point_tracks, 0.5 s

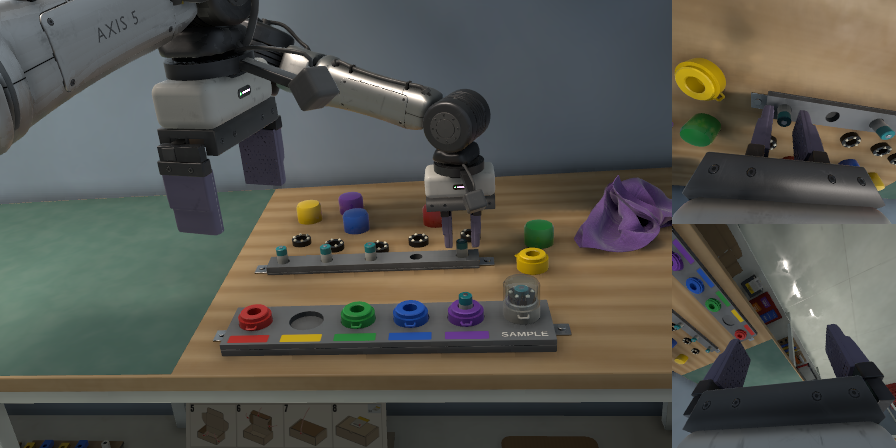R -86 -26 595, 11 91 41, -40 41 -82, 94. L 184 16 1031, 11 91 41, -98 4 18, 27. Base. Camera 500, -11 -91 -41
0: (206.2, 48.2, 0.546)
1: (265.4, 168.1, 0.641)
2: (194.2, 219.6, 0.548)
10: (457.5, 156.3, 0.982)
11: (444.7, 234.7, 1.035)
12: (477.1, 233.4, 1.027)
base: (0.000, 0.000, 0.000)

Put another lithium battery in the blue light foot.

0: (206.1, 48.2, 0.546)
1: (265.2, 168.1, 0.641)
2: (194.0, 219.6, 0.548)
10: (457.2, 162.6, 0.986)
11: (449.1, 240.1, 1.038)
12: (471.7, 239.3, 1.032)
